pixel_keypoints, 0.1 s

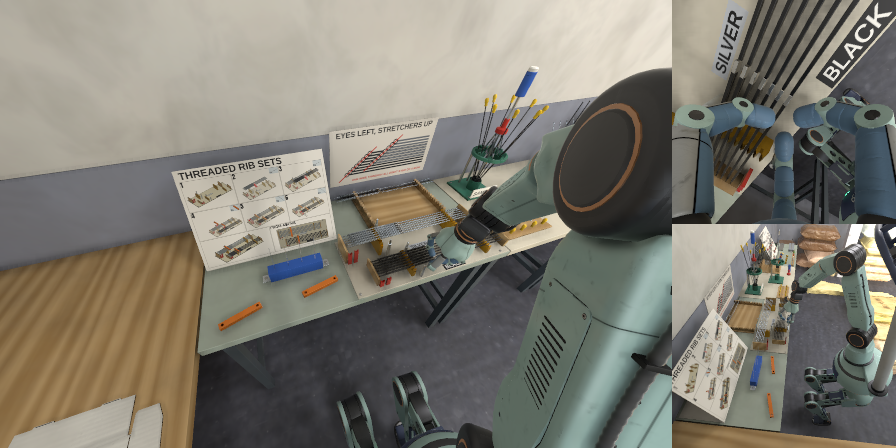R 293 108 670, -14 55 82, 29 82 -49, 20, tips 0 -17 133, 16 9 133, -15 9 133. Base. Head -18 45. Camera 586, 0 -71 -71

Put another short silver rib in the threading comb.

R623509467594531476603552469t500499500i500501500m499501500 B500500500 E500500
